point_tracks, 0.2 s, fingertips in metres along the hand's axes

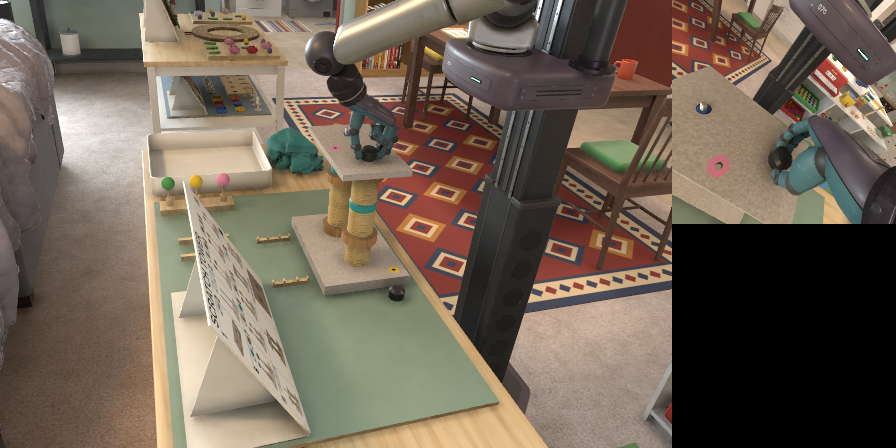R 68 -149 1160, -7 85 52, 93 -13 34, 28, tips 14 25 124, 25 68 125, 6 68 125, -10 43 56, -22 42 51. Base. Camera 773, 8 -86 -51
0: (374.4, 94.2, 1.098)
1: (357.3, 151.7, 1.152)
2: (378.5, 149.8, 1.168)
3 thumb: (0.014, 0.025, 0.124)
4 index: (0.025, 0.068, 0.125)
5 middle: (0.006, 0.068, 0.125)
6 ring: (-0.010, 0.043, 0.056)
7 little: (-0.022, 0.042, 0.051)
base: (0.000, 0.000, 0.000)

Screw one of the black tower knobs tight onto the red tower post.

0: (373.7, 94.2, 1.100)
1: (359.9, 151.2, 1.157)
2: (375.3, 150.1, 1.167)
3 thumb: (0.014, 0.027, 0.124)
4 index: (0.024, 0.067, 0.125)
5 middle: (0.006, 0.067, 0.125)
7 little: (-0.021, 0.041, 0.052)
